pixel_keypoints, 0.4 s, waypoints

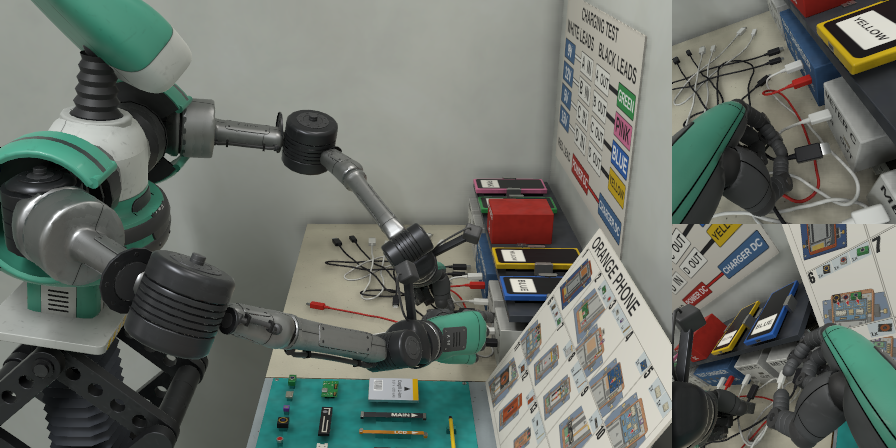R 184 138 1283, 4 -8 100, 100 3 -3, 6, tips 17 31 106, 18 62 108, 6 43 74, -10 40 66, -21 39 60. L 201 158 1452, 39 85 34, -1 37 -93, 0, tips 15 -44 107, 19 -55 108, 6 -45 63, -10 -43 55, -23 -42 50. Base. Camera 714, -2 -93 -36

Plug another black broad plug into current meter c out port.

R627657500607632500627633500i500500500m500500501r500499500l500500500 L597548498623638499620630499t504490493i502510493m500500500r500499500l501501501 B500500500
